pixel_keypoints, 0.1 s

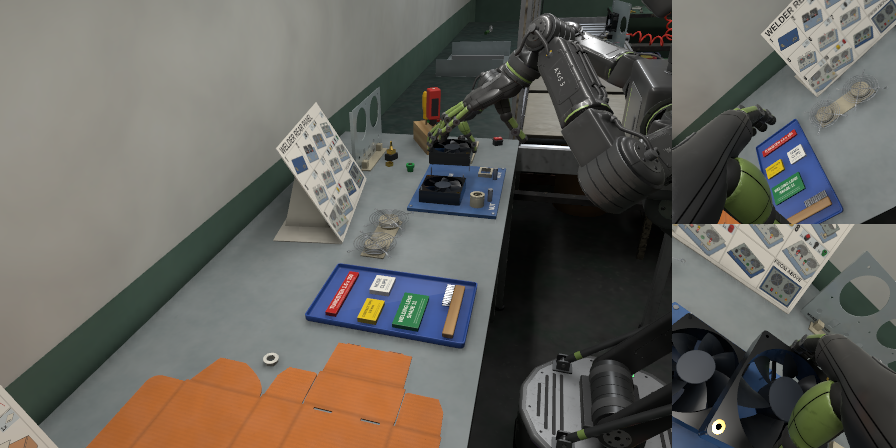R 352 -227 1581, 7 88 47, -94 -10 31, 96, tips 15 -20 118, 21 113 120, 4 111 122, -12 112 119, -28 105 101. L 293 -168 1041, 8 88 47, 93 10 -35, 96, tips 15 28 113, 21 -122 114, 4 -122 115, -13 -123 111, -28 -118 91. Base. Camera 690, -7 -88 -47

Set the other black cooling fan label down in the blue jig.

R616328525633386524596382525t497507502i500490503m500494501r500495502l500500500 L647283500t500500500i500499500m500499500r500500500l500499499 B500500500
